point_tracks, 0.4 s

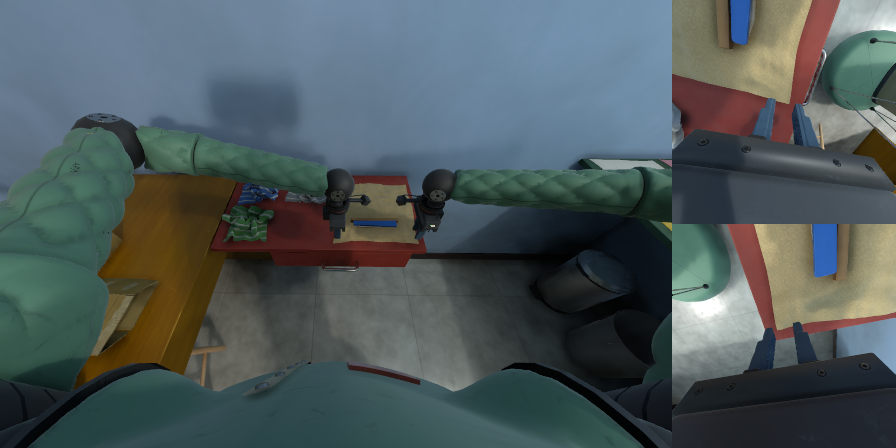R 276 26 759, 0 61 79, 1 -79 61, 26. L 5 25 762, 0 62 78, -2 78 -62, 25. Base. Head 0 52. Camera 1433, 0 -61 -79
0: (428.0, 207.0, 0.664)
1: (417.9, 236.4, 0.745)
2: (415.0, 225.4, 0.773)
10: (336.8, 206.5, 0.668)
11: (336.4, 235.8, 0.748)
12: (336.5, 225.2, 0.776)
base: (0.000, 0.000, 0.000)
head: (-0.001, 0.900)

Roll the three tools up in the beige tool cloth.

0: (427.6, 208.1, 0.667)
1: (417.7, 237.2, 0.747)
2: (414.8, 226.2, 0.776)
10: (336.8, 206.8, 0.670)
11: (336.4, 236.0, 0.750)
12: (336.5, 225.4, 0.778)
head: (0.001, 0.899)
